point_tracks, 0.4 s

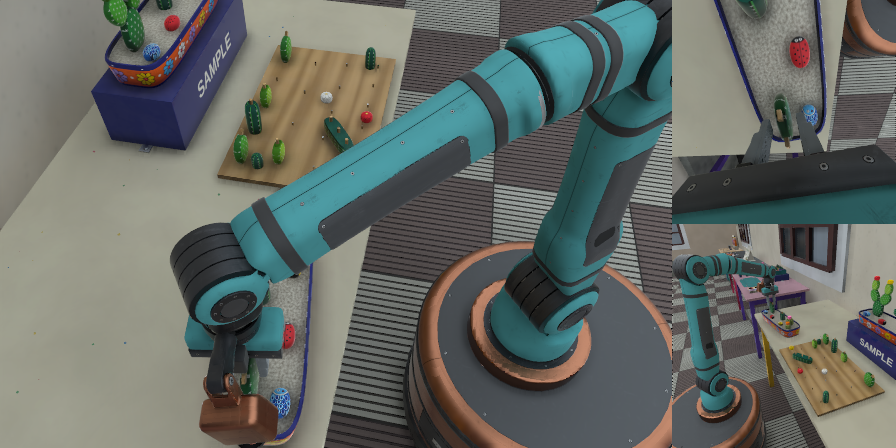R -120 191 747, 0 62 78, 100 2 -1, 34. Camera 1583, 0 -62 -78
0: (232.9, 321.6, 0.653)
1: (225.6, 364.8, 0.747)
2: (265.7, 365.6, 0.746)

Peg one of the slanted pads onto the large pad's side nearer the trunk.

0: (231.8, 258.8, 0.654)
1: (224.9, 309.5, 0.748)
2: (264.9, 310.5, 0.747)
